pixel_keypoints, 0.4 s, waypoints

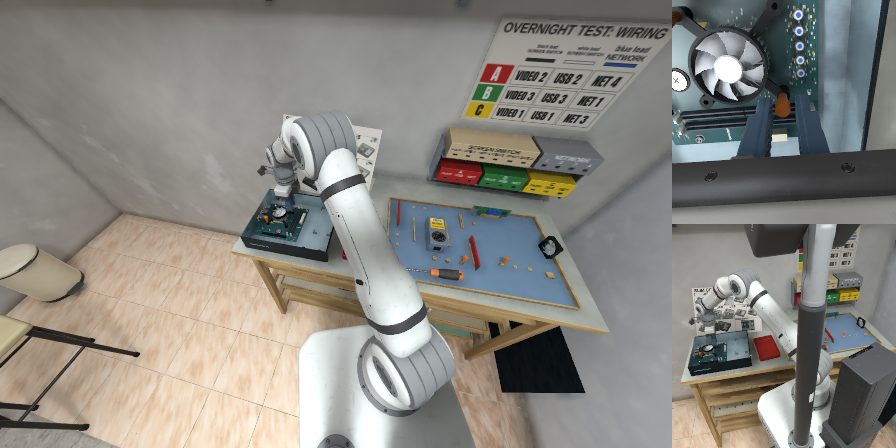R -177 -75 880, 1 65 76, 21 -75 63, 19. Base. Camera 1536, 0 -64 -76

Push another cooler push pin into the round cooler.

R451431485
